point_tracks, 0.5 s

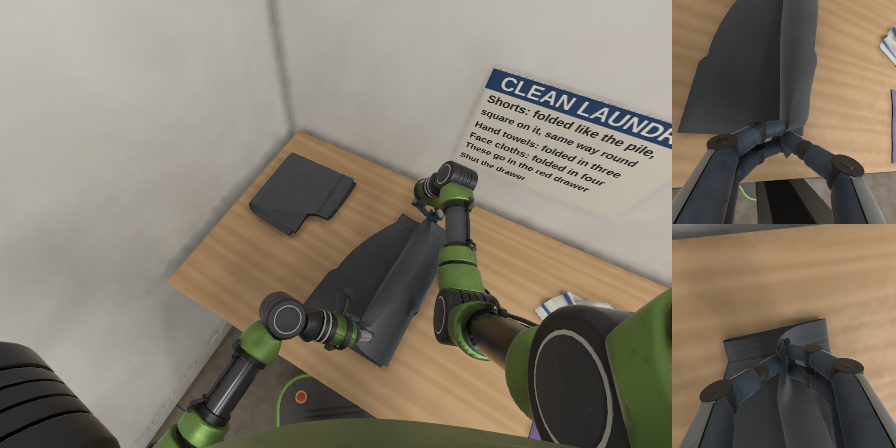R 291 -30 997, 25 48 84, 79 41 -46, 2, tips 0 -9 142, 12 10 145, -12 10 144. L 50 239 747, 40 24 89, 83 31 -46, 0, tips 0 5 141, 12 -8 144, -12 -8 144. Base. Head -5 60. Camera 1760, 0 -50 -87
0: (428.3, 191.8, 0.896)
1: (425.0, 212.1, 1.002)
2: (431.6, 214.9, 0.992)
3: (0.000, -0.009, 0.142)
4: (0.012, 0.010, 0.145)
5: (-0.012, 0.010, 0.144)
10: (336.1, 328.2, 0.641)
11: (360.2, 327.5, 0.743)
12: (352.8, 323.6, 0.752)
13: (0.000, 0.005, 0.141)
14: (0.012, -0.008, 0.144)
15: (-0.012, -0.008, 0.144)
base: (0.000, 0.000, 0.000)
head: (-0.086, 1.047)

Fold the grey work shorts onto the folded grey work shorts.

0: (414.7, 192.8, 0.921)
1: (418.2, 212.0, 1.023)
2: (423.9, 214.2, 1.012)
3: (0.000, 0.007, 0.134)
4: (0.012, -0.004, 0.138)
5: (-0.012, -0.003, 0.139)
10: (311.5, 310.2, 0.690)
11: (338.3, 317.0, 0.786)
12: (331.8, 313.6, 0.796)
13: (0.000, -0.009, 0.133)
14: (0.012, 0.005, 0.138)
15: (-0.012, 0.005, 0.139)
head: (-0.084, 1.047)
